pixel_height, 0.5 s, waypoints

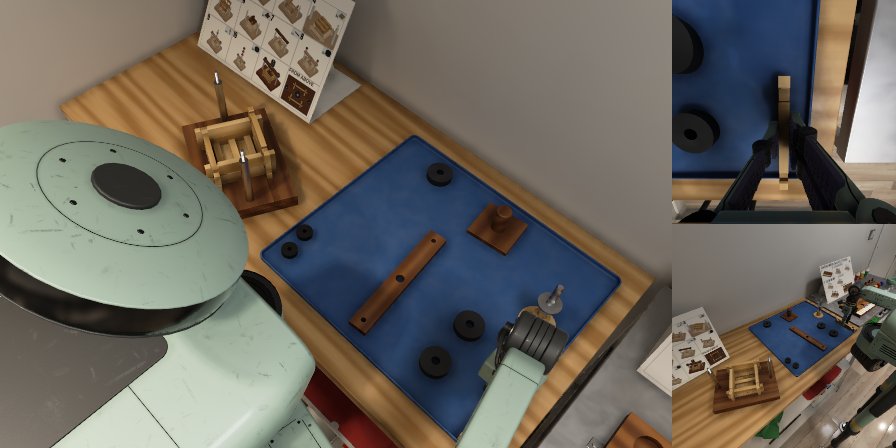R 292 1011 340, 0 100 0, 70 -1 -71, 11. Base. Camera 1046, 2 82 57, 100 -2 0

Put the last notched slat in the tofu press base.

R489377083500496500489 B500500500
